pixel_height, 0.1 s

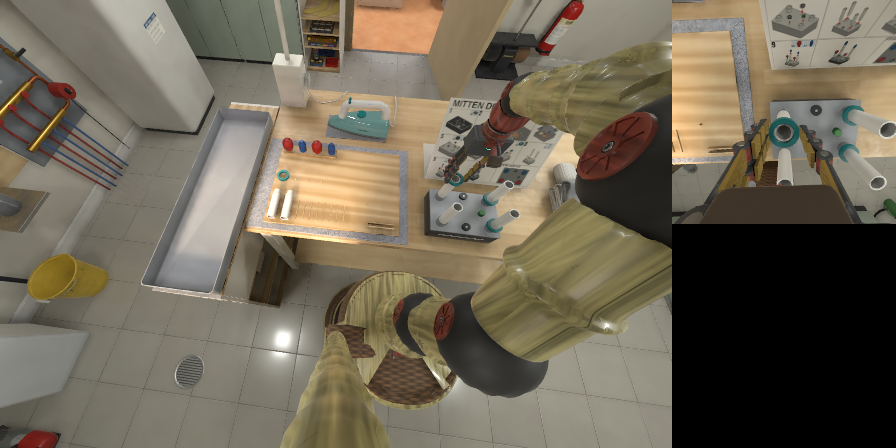R 389 599 418, 0 100 0, 99 0 -12, 47. Base. Camera 797, 0 92 38, 100 0 0

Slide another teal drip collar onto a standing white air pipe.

R453179170500500500491 B500500500
